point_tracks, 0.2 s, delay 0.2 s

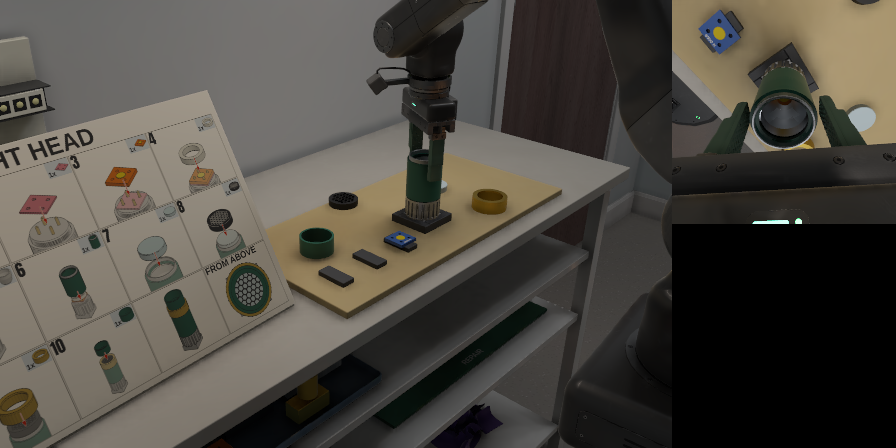R 147 -98 1187, 0 90 45, -29 -43 86, 68. Base. Camera 560, 0 -89 -45
0: (427.6, 93.8, 1.134)
1: (434.4, 173.9, 1.149)
2: (413.5, 155.1, 1.225)
base: (0.000, 0.000, 0.000)

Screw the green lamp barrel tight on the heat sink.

0: (427.8, 93.6, 1.134)
1: (449.8, 167.1, 1.175)
2: (397.6, 161.1, 1.199)
